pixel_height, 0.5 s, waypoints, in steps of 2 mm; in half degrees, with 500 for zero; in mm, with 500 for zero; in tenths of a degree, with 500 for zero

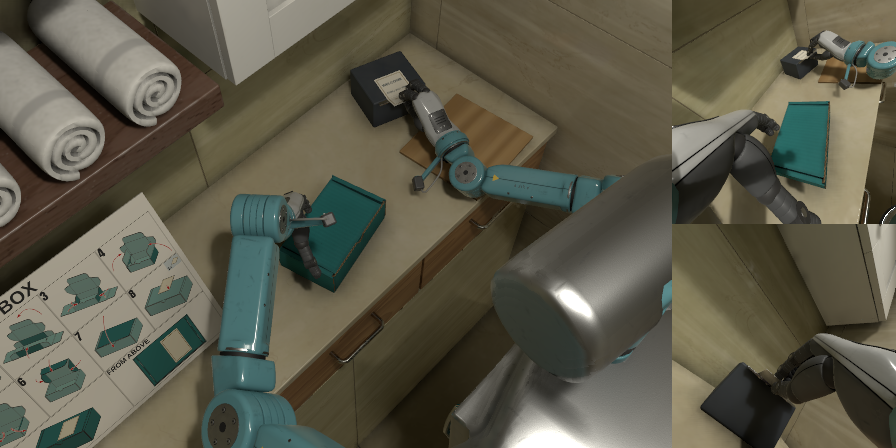R 98 1066 966, -37 47 80, -20 -88 43, 0, tips 15 42 124, 21 54 125, 5 54 125. L -83 1020 614, 30 95 -12, 17 -18 -97, 96, tips 15 24 116, 21 -117 117, 4 -119 118. Base. Camera 2010, -3 84 54, 100 4 0

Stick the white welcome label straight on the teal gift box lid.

R412094489t501510497i499492497m500494497 L310240495t500499500i500500500m500500500 B500500500
